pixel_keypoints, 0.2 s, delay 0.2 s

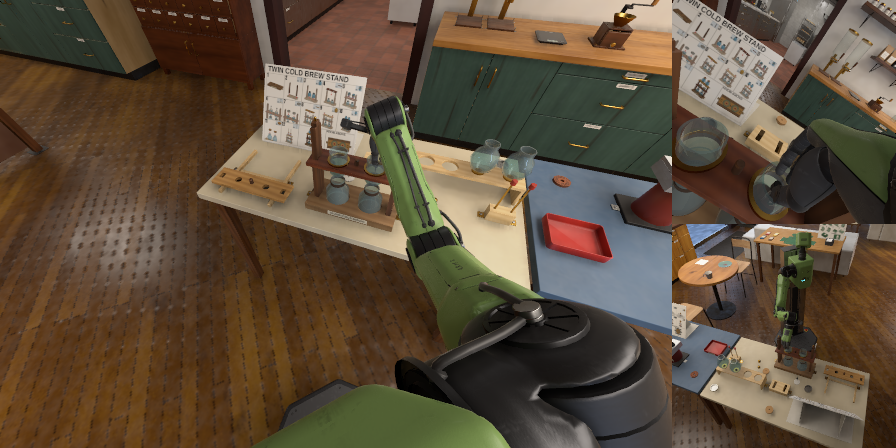R 115 -186 743, -3 57 82, 35 -77 54, 13, tips 15 33 125, 21 63 126, 2 59 125, -10 40 66. Base. Head -25 52. Camera 685, 0 -62 -79

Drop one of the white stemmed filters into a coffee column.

R542335456535403458538388466t500499500i501500500m501503501r500500500 B500500500
